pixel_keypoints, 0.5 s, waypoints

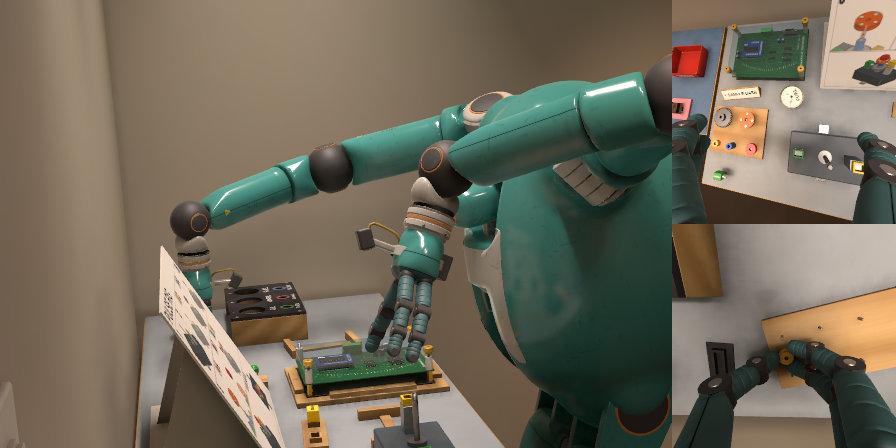R -245 224 2012, 7 98 19, 22 17 -96, 6, tips 0 -12 145, 12 11 146, -12 11 146. L 62 151 1339, -33 94 -12, -19 6 98, 126, tips 0 84 140, 12 -83 141, -12 -83 141. Base. Camera 600, -7 -98 -18

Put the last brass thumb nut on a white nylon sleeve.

R360549490365644488370646492t500505499i500495498m500496499 L581545500t500500500i500501499m500500500 B500500500
